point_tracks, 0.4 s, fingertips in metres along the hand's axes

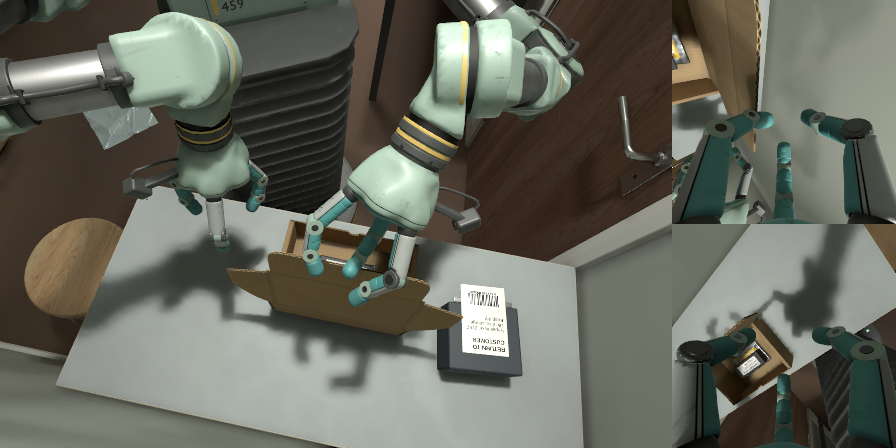R -161 -9 557, -10 61 79, -15 -79 59, 73, tips 0 -44 146, 39 22 146, -39 22 147. L 8 56 432, -46 81 37, 51 58 -63, 40, tips 0 30 147, 20 -10 145, -26 -15 146. Base. Camera 1534, 4 -38 -92
0: (209.8, 153.6, 0.462)
1: (222.0, 243.1, 0.529)
2: (223.1, 192.1, 0.584)
3 thumb: (0.000, -0.044, 0.146)
4 index: (0.039, 0.022, 0.146)
5 middle: (-0.039, 0.022, 0.147)
10: (398.7, 181.6, 0.388)
11: (357.1, 291.9, 0.413)
12: (328.8, 256.4, 0.451)
13 thumb: (0.000, 0.030, 0.147)
14 index: (0.020, -0.010, 0.145)
15 middle: (-0.026, -0.015, 0.146)
base: (0.000, 0.000, 0.000)

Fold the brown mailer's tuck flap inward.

0: (174.3, 182.7, 0.449)
1: (205.7, 271.3, 0.514)
2: (187.3, 223.0, 0.565)
3 thumb: (0.000, -0.045, 0.146)
5 middle: (-0.038, 0.023, 0.146)
10: (399.5, 173.3, 0.424)
11: (362.0, 279.0, 0.440)
12: (329.9, 242.5, 0.484)
13 thumb: (0.000, 0.031, 0.147)
14 index: (0.032, -0.020, 0.149)
15 middle: (-0.026, -0.015, 0.147)
